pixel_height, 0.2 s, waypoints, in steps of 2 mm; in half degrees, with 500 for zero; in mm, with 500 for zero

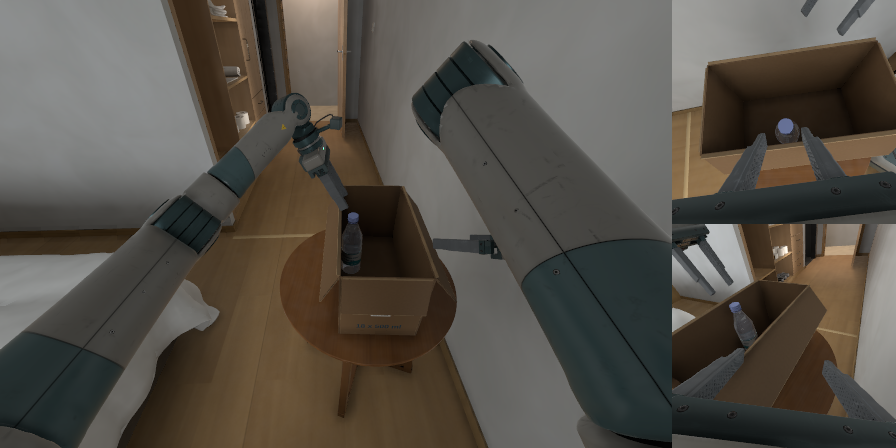R 303 416 469, -47 55 69, 88 25 40, 128. L 18 376 605, 47 88 -1, -1 0 -100, 57. Camera 1221, 0 61 79, 100 0 0

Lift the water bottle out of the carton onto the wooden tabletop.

R457240402500500500500 L343201417
